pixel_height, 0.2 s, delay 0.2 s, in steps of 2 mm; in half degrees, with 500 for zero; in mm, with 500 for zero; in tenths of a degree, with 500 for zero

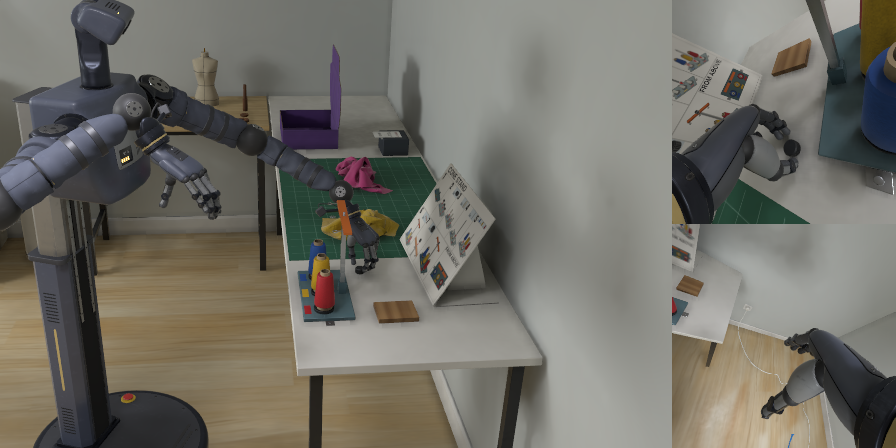R -286 654 1473, 0 100 0, 96 0 -26, 96, tips 15 -12 123, 21 106 124, 4 106 125, -13 107 122, -28 104 102. L 98 1094 2063, 0 100 0, -69 0 72, 38, tips 15 -20 125, 23 -73 125, 6 -73 125, -10 -40 66, -21 -39 60. Base. Camera 1903, 1 42 91, 100 -2 0

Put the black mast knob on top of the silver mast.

R189205624 L359266399500500500498t500497500i500501500m500502500r500500500l500500500 B500500500
